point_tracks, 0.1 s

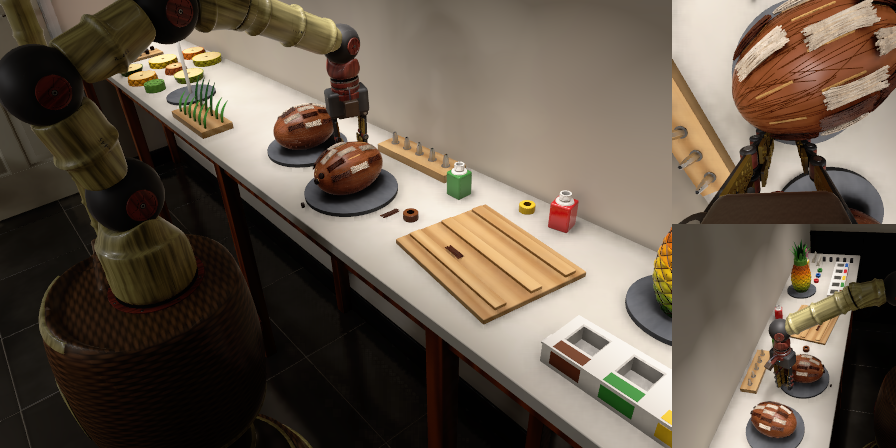R 41 -156 1349, 11 82 56, -96 23 -14, 34. Base. Camera 1510, -11 -83 -55
0: (347.1, 111.7, 1.282)
1: (362.7, 155.9, 1.353)
2: (341.3, 160.6, 1.345)
base: (0.000, 0.000, 0.000)

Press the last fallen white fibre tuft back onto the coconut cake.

0: (347.1, 108.8, 1.285)
1: (364.7, 152.7, 1.356)
2: (338.9, 158.2, 1.347)
